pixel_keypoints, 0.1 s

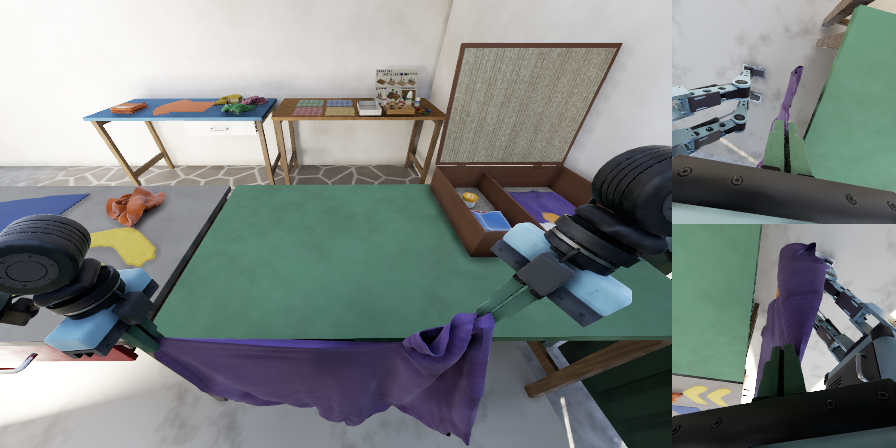R 218 124 315, -38 75 54, 47 66 -59, 3. L -309 199 377, 13 80 59, -1 -59 81, 3. Base. Head 0 41. Camera 1376, 0 -75 -66

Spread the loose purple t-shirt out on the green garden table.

R725547517645624512656641521 L271612517325663519314689509 B500500500 E500500
